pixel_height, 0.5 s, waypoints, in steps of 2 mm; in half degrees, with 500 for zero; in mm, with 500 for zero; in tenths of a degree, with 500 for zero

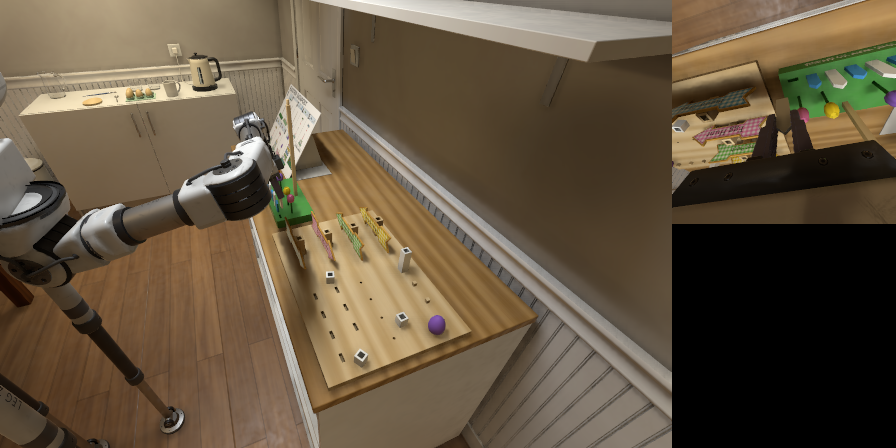R -174 541 840, 26 96 6, -36 4 93, 19. Base. Camera 1498, 0 62 78, 100 -1 0

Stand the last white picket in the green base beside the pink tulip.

R277200456500500499481 B500500500
